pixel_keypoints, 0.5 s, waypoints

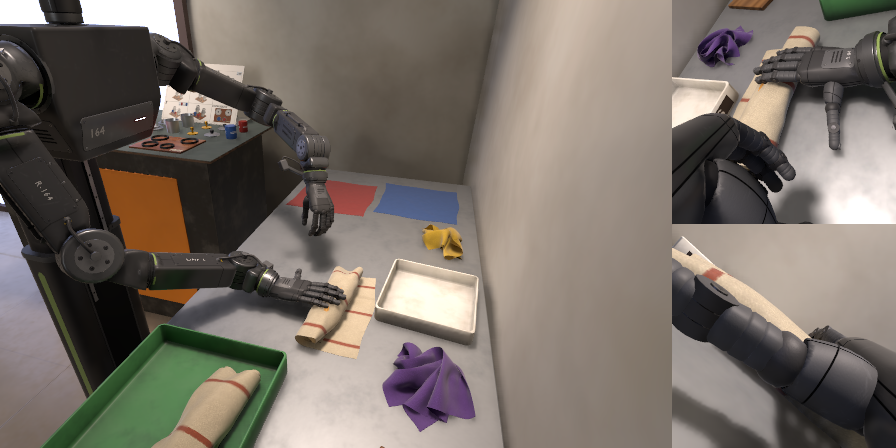R -45 202 869, 54 80 26, 80 -39 -45, 81, tips 102 1 27, 22 120 81, 4 129 86, -15 121 83, -33 104 70. L -70 8 971, -28 81 52, -48 -58 66, 33, tips 13 -16 104, 18 -62 105, 3 -62 105, -11 -62 102, -23 -64 91. Base. Camera 1383, 3 -88 -48

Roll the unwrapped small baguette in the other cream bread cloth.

R460573495473642496507624496t500499500i501497503m500499501r500499501l500499501 L484444500t500500500m500500500r501500500l500500500 B500500500
